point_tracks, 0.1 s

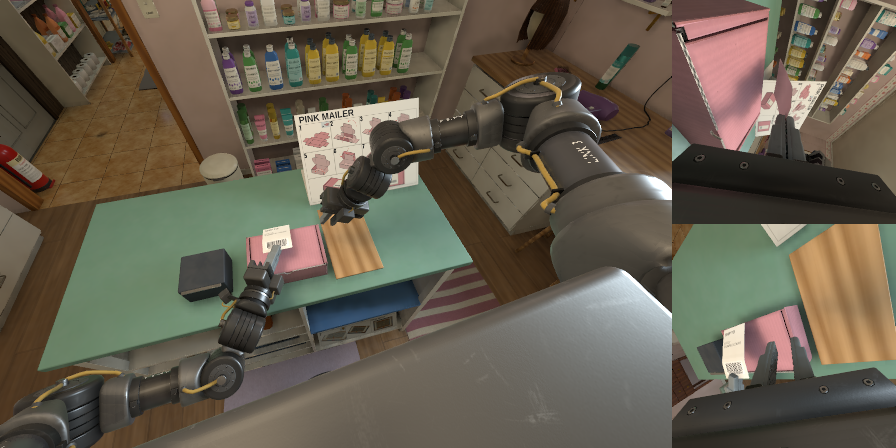R -21 -11 718, -43 41 80, 90 14 41, 20. L -154 70 678, 17 -70 69, -4 -70 -71, 0. Base. Camera 732, 0 -58 -81
0: (348.2, 197.5, 0.621)
1: (320.7, 218.0, 0.709)
2: (334.0, 220.2, 0.726)
10: (257.7, 291.1, 0.596)
11: (274.3, 247.5, 0.671)
12: (275.9, 252.5, 0.686)
base: (0.000, 0.000, 0.000)

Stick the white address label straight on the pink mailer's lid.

0: (327.5, 198.0, 0.614)
1: (308.2, 219.3, 0.711)
2: (322.4, 219.6, 0.724)
10: (272.5, 294.5, 0.608)
11: (287.2, 251.4, 0.684)
12: (288.5, 256.3, 0.698)
